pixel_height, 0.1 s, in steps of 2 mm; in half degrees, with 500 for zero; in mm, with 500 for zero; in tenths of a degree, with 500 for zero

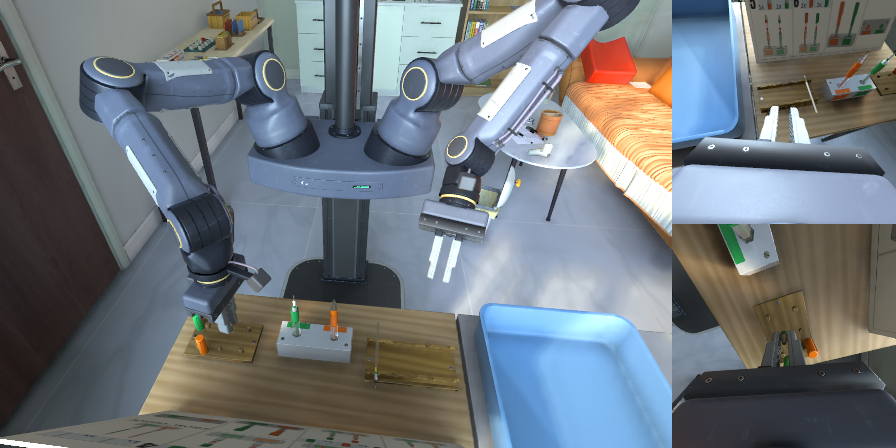R -190 567 435, 0 100 0, -33 0 -95, 10. L 180 494 481, -29 64 -71, -93 0 37, 15. Base. Camera 1401, 0 62 78, 100 0 0

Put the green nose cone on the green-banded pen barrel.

R230313428500464500497 L439273453 B500500500
